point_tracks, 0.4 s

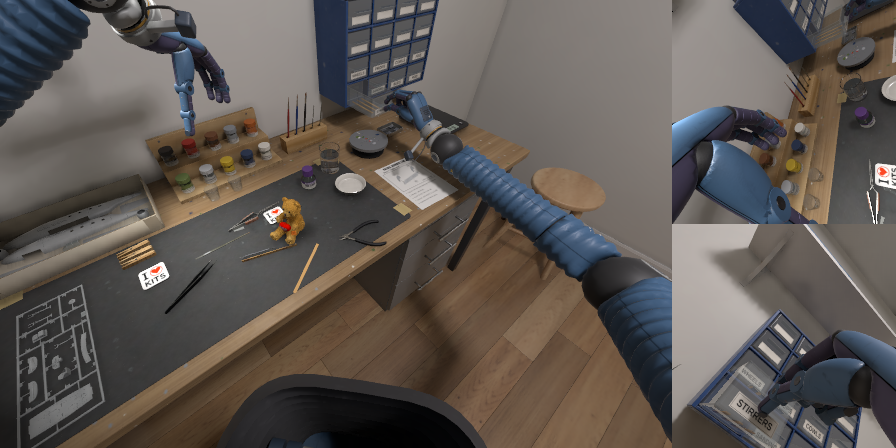R 163 -372 853, -59 -43 68, -15 -78 -61, 0, tips 17 32 144, 15 50 142, 6 37 76, -10 36 58. L -245 -214 518, 2 67 74, -14 73 -67, 116, tips 15 27 139, 23 -111 142, 6 -111 142, -10 -112 137. Camera 527, -2 -67 -74
0: (417.7, 109.8, 0.771)
1: (387.2, 107.6, 0.859)
2: (387.0, 101.0, 0.847)
3: (0.017, 0.032, 0.144)
4: (0.015, 0.050, 0.142)
5: (0.006, 0.037, 0.076)
6: (-0.010, 0.036, 0.058)
10: (178.3, 36.4, 0.429)
11: (188.6, 128.8, 0.472)
12: (221.3, 95.7, 0.563)
13: (0.015, 0.027, 0.139)
14: (0.023, -0.111, 0.142)
15: (0.006, -0.111, 0.142)
16: (-0.010, -0.112, 0.137)

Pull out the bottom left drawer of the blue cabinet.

0: (417.6, 109.9, 0.771)
1: (387.2, 110.1, 0.864)
2: (386.9, 98.6, 0.842)
3: (0.015, 0.020, 0.145)
4: (0.015, 0.062, 0.142)
5: (0.006, 0.036, 0.078)
6: (-0.009, 0.032, 0.067)
10: (178.2, 36.4, 0.429)
11: (188.6, 128.8, 0.472)
12: (221.2, 95.7, 0.563)
